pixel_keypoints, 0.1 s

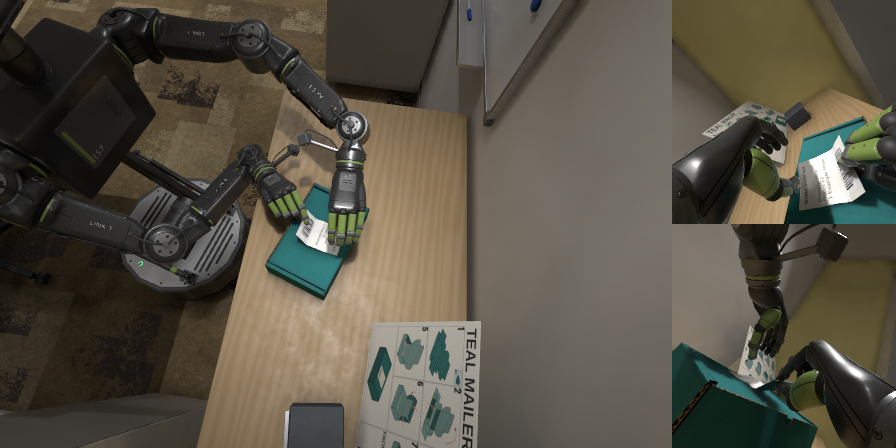R -76 -7 851, 49 87 10, 26 -4 -96, 0, tips 15 42 122, 20 51 124, 7 45 63, -10 43 56, -22 42 51. L -1 14 806, -9 78 63, 6 -62 78, 50, tips 15 -14 124, 21 -79 125, 4 -80 125, -12 -80 121, -28 -82 109. Base. Camera 1689, 4 -37 -93

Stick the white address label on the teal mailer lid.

R441427501465495502467494502t510514494i500486493m500500500r500499500l500500500 L500454502496507502494536502t500500500i500500500m500500500r500500500 B500500500
